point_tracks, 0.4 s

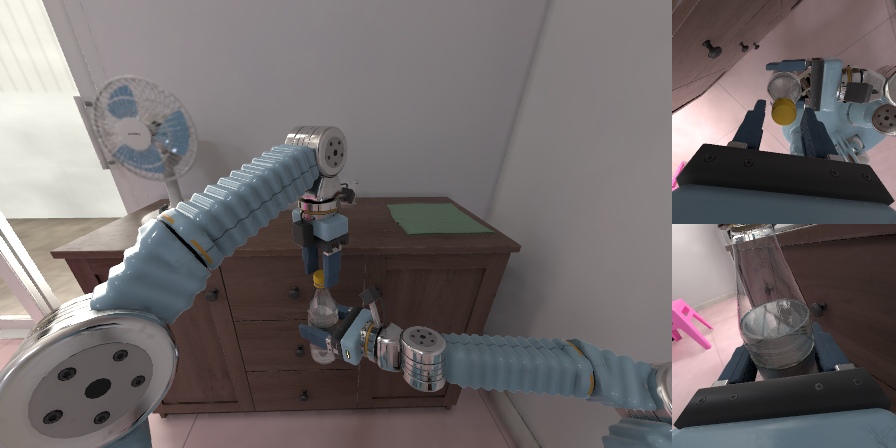R -43 208 504, -83 -5 55, 53 -35 77, 65. L -28 93 441, 1 91 42, 69 30 -66, 46. Camera 1099, 0 -91 -41
0: (365.3, 335.9, 0.438)
1: (303.1, 332.4, 0.472)
2: (326.3, 306.3, 0.537)
10: (318.0, 213.3, 0.391)
11: (332.2, 279.7, 0.419)
12: (309.5, 264.5, 0.463)

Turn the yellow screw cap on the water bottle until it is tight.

0: (365.3, 335.7, 0.438)
1: (304.7, 330.5, 0.475)
2: (325.1, 307.4, 0.533)
10: (318.2, 213.4, 0.392)
11: (324.9, 274.8, 0.433)
12: (315.9, 268.8, 0.450)
